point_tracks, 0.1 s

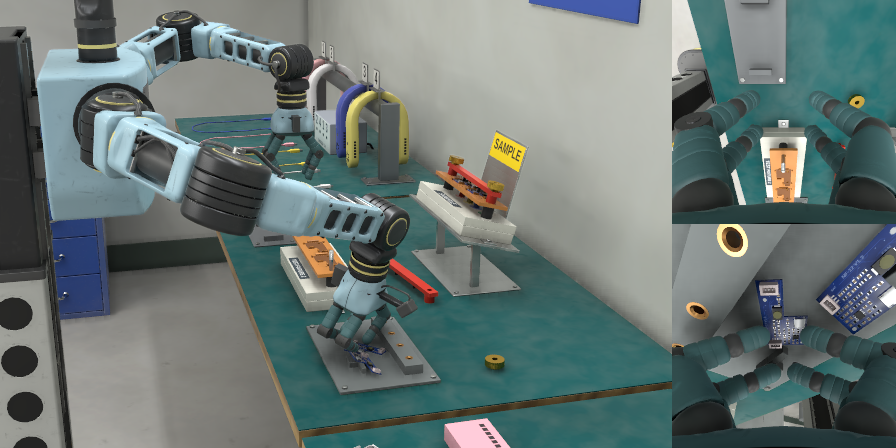R 20 190 1438, -20 88 44, -57 26 -78, 21, tips 19 -18 109, 19 20 109, -19 10 109, -19 -10 109. L -87 -106 1872, 0 95 31, 97 -7 22, 42, tips 19 29 131, 19 -29 131, -19 -29 131, -19 29 131. Base. Camera 1436, 0 -95 -31
0: (364.0, 279.8, 1.385)
1: (355.2, 340.6, 1.454)
2: (340.3, 350.4, 1.422)
3: (0.019, -0.018, 0.109)
4: (0.019, 0.020, 0.109)
5: (-0.019, 0.010, 0.109)
6: (-0.019, -0.010, 0.109)
10: (290.9, 112.2, 1.835)
11: (306.9, 169.8, 1.879)
12: (276.8, 171.7, 1.866)
13: (0.019, 0.029, 0.131)
14: (0.019, -0.029, 0.131)
15: (-0.019, -0.029, 0.131)
16: (-0.019, 0.029, 0.131)
base: (0.000, 0.000, 0.000)

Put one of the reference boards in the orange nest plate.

0: (364.1, 280.8, 1.386)
1: (355.2, 341.4, 1.455)
2: (340.2, 351.3, 1.423)
3: (0.019, -0.018, 0.110)
4: (0.019, 0.020, 0.110)
5: (-0.019, 0.005, 0.109)
6: (-0.019, -0.005, 0.109)
10: (291.1, 112.2, 1.834)
11: (307.2, 169.8, 1.879)
12: (276.9, 171.7, 1.865)
